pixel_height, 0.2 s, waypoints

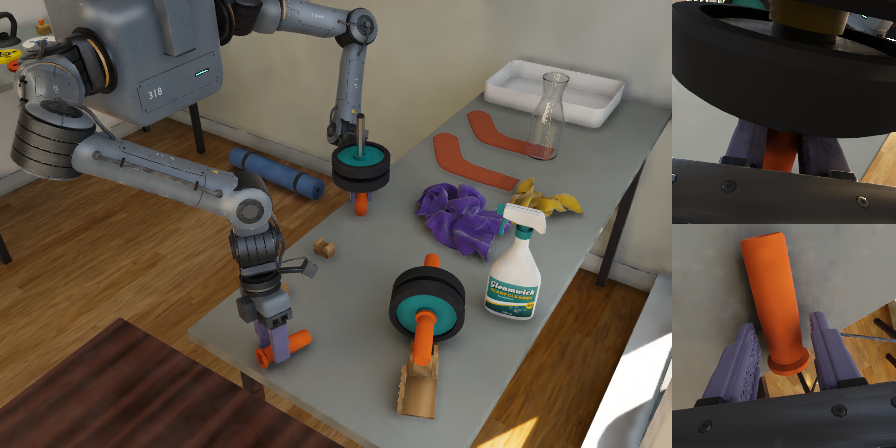R -130 798 727, 9 98 -19, 57 -21 -79, 43. L 39 766 1163, 6 0 -100, -100 0 -6, 27. Base. Camera 826, -2 59 81, 100 3 0

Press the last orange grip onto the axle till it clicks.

R273349020500500500500 L360193061500500500473 B500500500
